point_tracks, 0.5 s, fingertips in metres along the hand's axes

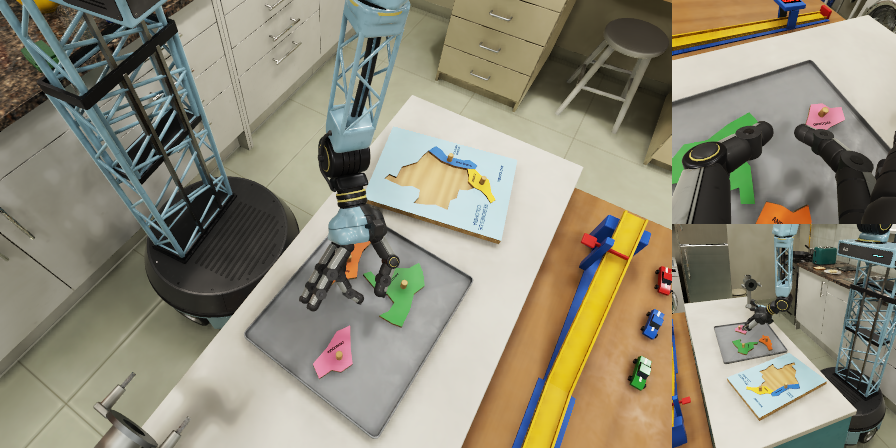R 66 134 862, 18 97 13, -93 21 -30, 25, tips 0 -25 175, 30 125 157, 0 23 178, -30 124 157. Camera 1698, 0 -53 -85
0: (357.0, 231.7, 0.847)
1: (377.2, 286.4, 0.869)
2: (357.3, 292.1, 0.855)
3 thumb: (0.000, -0.025, 0.175)
4 index: (0.030, 0.125, 0.157)
5 middle: (0.000, 0.023, 0.178)
6 ring: (-0.030, 0.124, 0.157)

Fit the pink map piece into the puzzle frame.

0: (328.2, 280.5, 0.813)
1: (350.0, 336.9, 0.832)
2: (328.5, 343.4, 0.819)
6 ring: (-0.030, 0.124, 0.158)
